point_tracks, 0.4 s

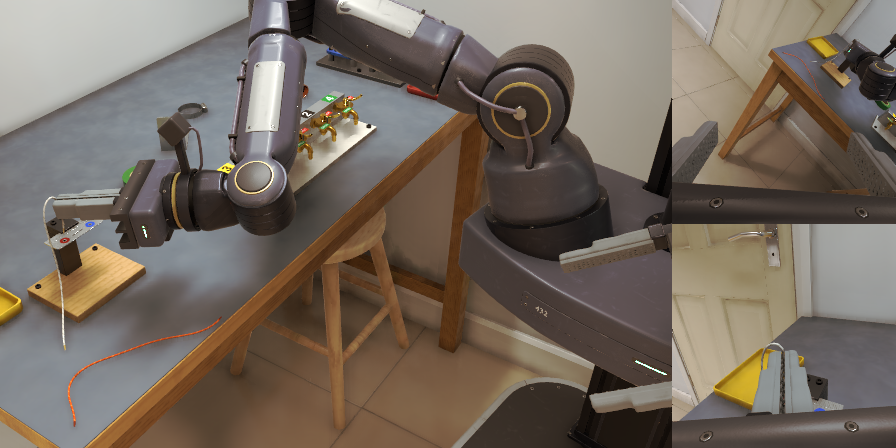R -303 -20 841, -99 5 11, 7 -59 81, 1. L 206 84 602, -90 26 36, -5 -87 49, 110. Camera 1384, 0 -81 -59
0: (169.6, 200.1, 0.827)
1: (63.5, 210.7, 0.832)
2: (70.2, 200.0, 0.849)
10: (753.4, 293.9, 0.558)
11: (573.6, 255.2, 0.634)
12: (608.7, 406.3, 0.570)

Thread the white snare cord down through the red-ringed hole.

0: (170.1, 206.5, 0.831)
1: (63.9, 217.9, 0.834)
2: (71.8, 205.3, 0.855)
10: (753.3, 294.3, 0.558)
11: (573.5, 255.3, 0.634)
12: (608.4, 406.5, 0.570)
